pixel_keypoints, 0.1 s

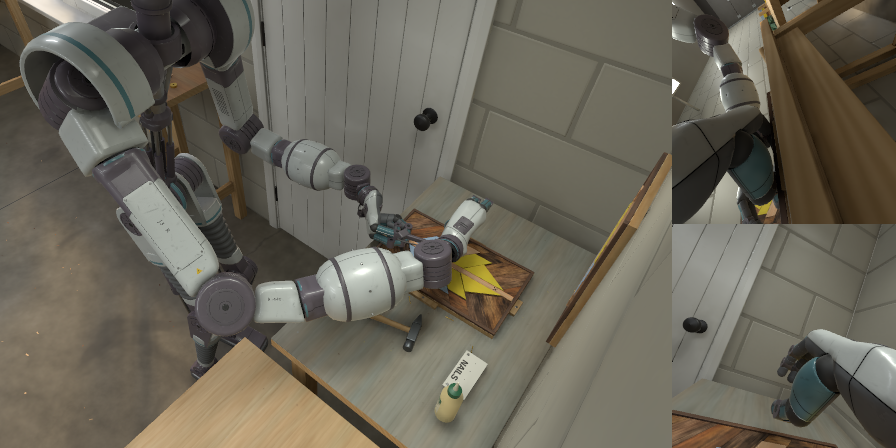R 339 -10 1266, 34 3 94, 60 -78 -19, 41, tips 21 28 153, 34 89 155, 9 88 154. L 202 39 1349, 88 40 -26, 45 -49 75, 0, tips 23 -50 132, 28 -64 135, 9 -55 81. Base. Camera 1897, 3 -69 -73

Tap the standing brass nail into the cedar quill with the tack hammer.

R624495479621516479638492480t500500500i500500500m500499500 L533494501574518501571524501t502498499i501503498m500500500 B500500500
